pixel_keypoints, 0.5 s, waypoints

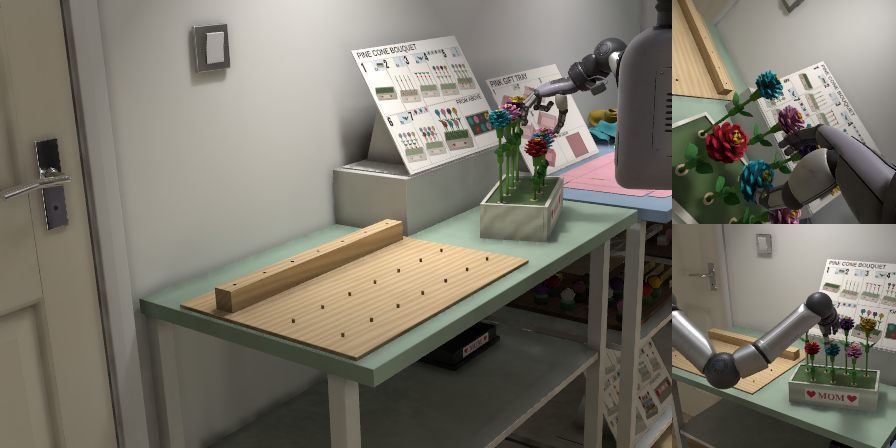R 442 -214 1869, -16 88 44, -92 -29 26, 56, tips 13 5 104, 20 74 105, 5 74 106, -8 34 56. Base. Camera 1311, -5 -96 -27

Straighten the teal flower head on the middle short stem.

R717292507719376507687363507t500500500i500500500m500500500r500500500 B500500500
